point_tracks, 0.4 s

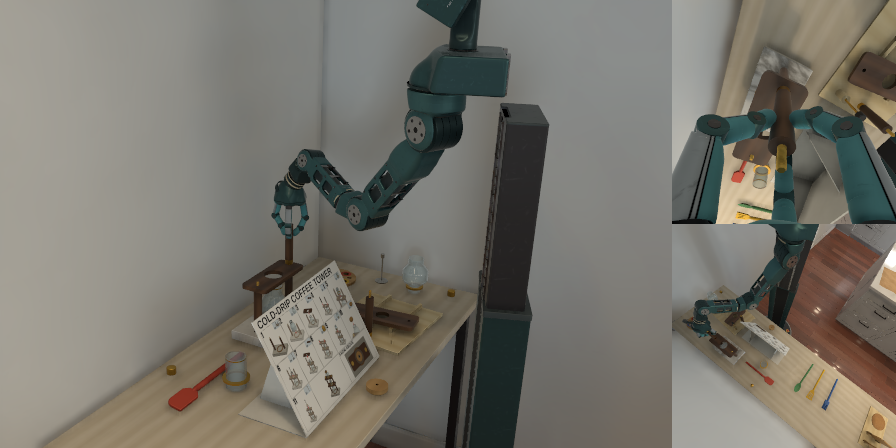R -137 24 2235, -4 94 35, 84 22 -50, 17, tips 0 -18 150, 13 8 150, -15 9 151. Base. Camera 1094, 3 -94 -35
0: (289.4, 192.8, 2.193)
1: (283.8, 229.9, 2.244)
2: (293.9, 232.7, 2.226)
3: (0.000, -0.018, 0.150)
4: (0.013, 0.008, 0.150)
5: (-0.015, 0.009, 0.151)
base: (0.000, 0.000, 0.000)

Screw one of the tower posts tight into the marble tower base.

0: (288.9, 192.4, 2.193)
1: (285.4, 230.0, 2.241)
2: (291.6, 231.7, 2.229)
3: (0.000, -0.011, 0.147)
4: (0.004, 0.003, 0.145)
5: (-0.005, 0.004, 0.146)
